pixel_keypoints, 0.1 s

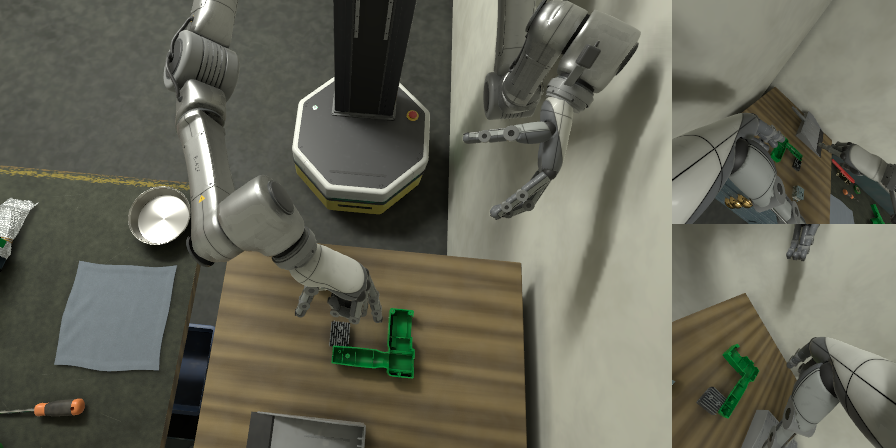R 5 139 720, -3 75 66, 99 11 -8, 74, tips 9 -10 133, 17 112 134, 7 47 81, -11 44 71. L 230 -76 695, -89 34 28, -39 -92 -10, 104, tips 9 10 133, 25 -112 135, 6 -113 135, -11 -113 131. Camera 936, -1 -32 -95

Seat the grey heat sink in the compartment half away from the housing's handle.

R505557538473627534533638534t500500500m500500500r501500500 L721392537630382535657489534
